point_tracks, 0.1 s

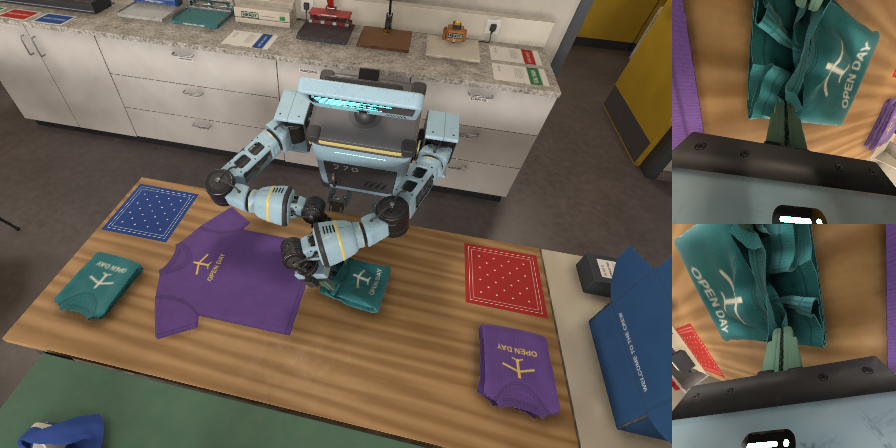R 21 114 1284, 44 76 47, -82 13 55, 2. L -18 200 1203, 50 56 66, 83 -11 -54, 2. Base. Camera 1865, 4 -67 -74
0: (325.3, 229.8, 1.227)
1: (343.6, 255.9, 1.278)
2: (338.3, 256.4, 1.290)
10: (309.1, 267.0, 1.123)
11: (332.3, 284.7, 1.197)
12: (326.6, 284.9, 1.209)
base: (0.000, 0.000, 0.000)

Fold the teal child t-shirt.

0: (323.5, 229.7, 1.229)
1: (341.3, 255.7, 1.282)
2: (336.4, 256.2, 1.293)
10: (307.4, 266.5, 1.126)
11: (329.9, 284.3, 1.201)
12: (324.8, 284.4, 1.212)
